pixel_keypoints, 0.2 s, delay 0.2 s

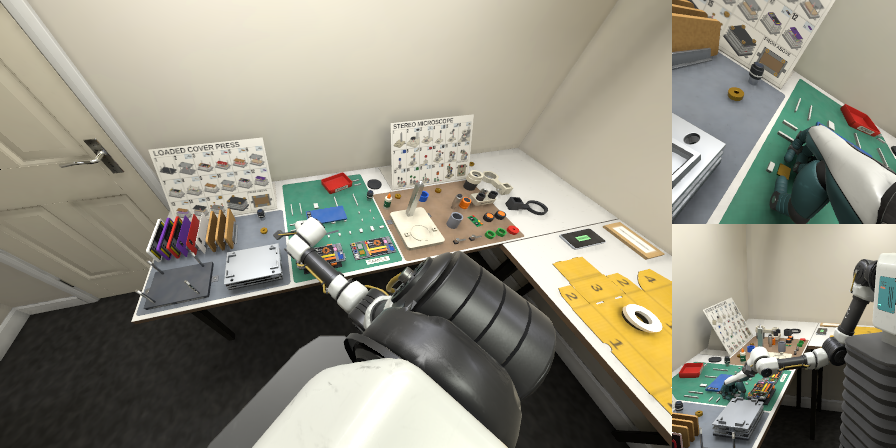R -142 70 899, -15 64 75, -23 -76 61, 11, tips 17 29 106, 17 66 108, 7 43 72, -10 41 62, -22 40 56. Base. Head -47 49. Camera 1505, 1 -65 -76

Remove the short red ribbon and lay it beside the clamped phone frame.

R465494494464529490463517498t500500500i500500500m500500502r500500503l500500502 B500500500
